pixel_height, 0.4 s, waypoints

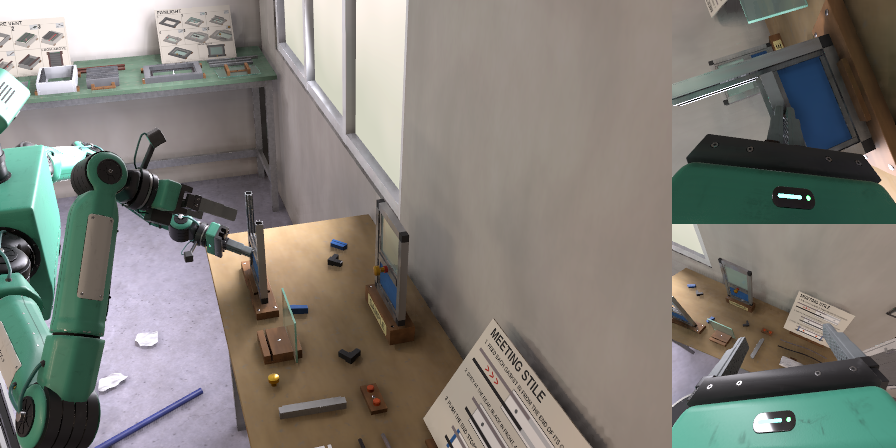R -223 618 1118, 75 54 38, 62 -36 -70, 110. L -263 1109 1774, 93 27 -24, -12 86 49, 4. Base. Camera 1253, 0 50 87, 100 1 0

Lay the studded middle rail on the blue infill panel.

R211212635 L246251142500500501496 B500500500
